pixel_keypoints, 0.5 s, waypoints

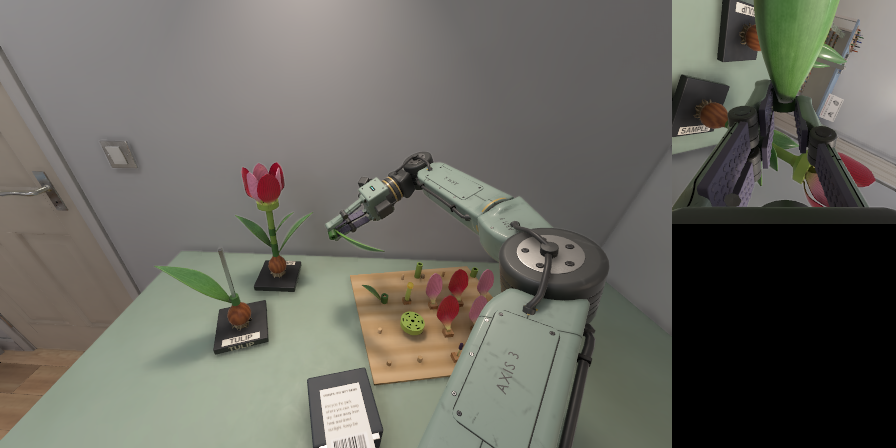R -2 8 607, -83 55 1, -37 -54 -76, 16. Base. Head 14 31. Camera 590, 0 -85 -52

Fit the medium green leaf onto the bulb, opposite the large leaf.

R503481487458516423453498463 B500500500 E499500
